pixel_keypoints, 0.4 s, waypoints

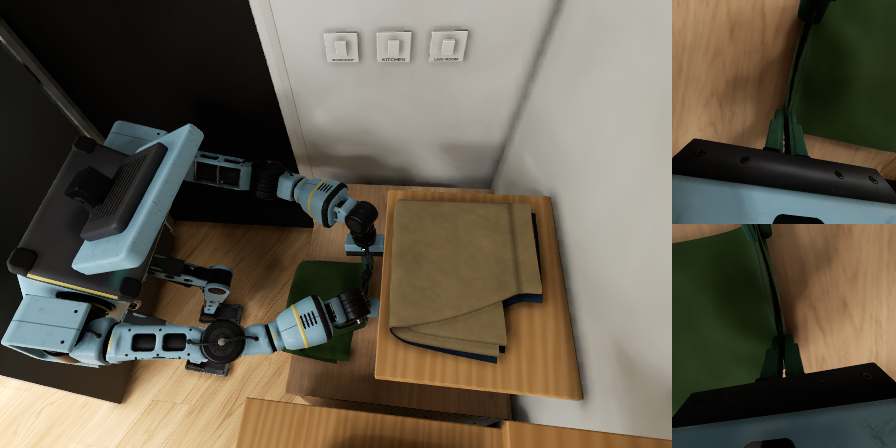R 83 246 1197, 20 24 95, 98 2 -21, 5. L 99 127 1255, 15 69 71, -98 -1 21, 4. Base. Camera 1817, -10 -51 -86

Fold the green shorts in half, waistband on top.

R523623505528626503534626504 L530524504532563502537562503
